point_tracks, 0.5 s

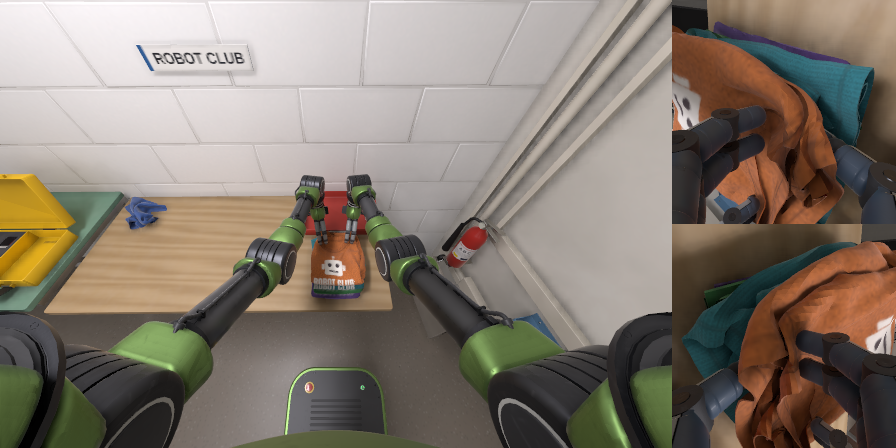R 55 60 920, -13 96 23, -5 23 -97, 17, tips 0 -18 145, 12 17 146, -12 17 146. L -54 63 919, 16 96 24, -9 -22 97, 26, tips 0 22 146, 12 -21 147, -12 -21 146. Base. Head 0 52. Camera 855, 0 -61 -79
0: (352.7, 209.1, 0.892)
1: (348.3, 236.4, 0.938)
2: (348.3, 239.0, 0.902)
3: (0.000, -0.018, 0.145)
4: (0.012, 0.017, 0.146)
5: (-0.012, 0.017, 0.146)
10: (316.6, 209.9, 0.891)
11: (321.6, 236.8, 0.941)
12: (321.9, 240.0, 0.897)
13: (0.000, 0.022, 0.146)
14: (0.012, -0.021, 0.147)
15: (-0.012, -0.021, 0.146)
base: (0.000, 0.000, 0.000)
head: (0.001, 0.908)

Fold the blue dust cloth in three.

0: (352.9, 202.1, 0.883)
1: (348.3, 228.7, 0.940)
2: (348.2, 231.9, 0.905)
3: (0.000, -0.017, 0.145)
5: (-0.012, 0.017, 0.147)
10: (316.3, 202.8, 0.881)
11: (321.7, 228.9, 0.943)
12: (322.1, 232.9, 0.899)
14: (0.012, -0.022, 0.147)
head: (0.001, 0.909)
